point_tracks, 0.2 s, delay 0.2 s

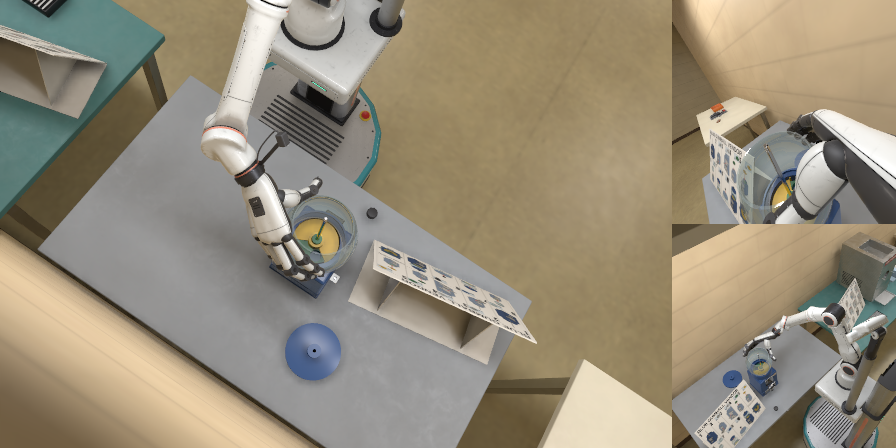R -36 16 1240, 68 24 70, -4 96 -29, 136, tips 21 -43 156, 30 159 170, 6 162 170, -18 158 168, -40 155 140. Base. Camera 2263, 14 -28 -95
0: (277.8, 216.6, 1.157)
1: (320.2, 196.8, 1.263)
2: (316.7, 265.0, 1.217)
3: (0.021, -0.043, 0.156)
4: (0.030, 0.159, 0.170)
5: (0.006, 0.162, 0.170)
6: (-0.018, 0.158, 0.168)
7: (-0.040, 0.155, 0.140)
base: (0.000, 0.000, 0.000)

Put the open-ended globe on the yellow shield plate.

0: (277.7, 216.5, 1.156)
1: (320.2, 196.7, 1.262)
2: (316.7, 264.9, 1.216)
3: (0.021, -0.040, 0.158)
4: (0.030, 0.157, 0.171)
5: (0.006, 0.160, 0.171)
6: (-0.018, 0.155, 0.170)
7: (-0.040, 0.153, 0.142)
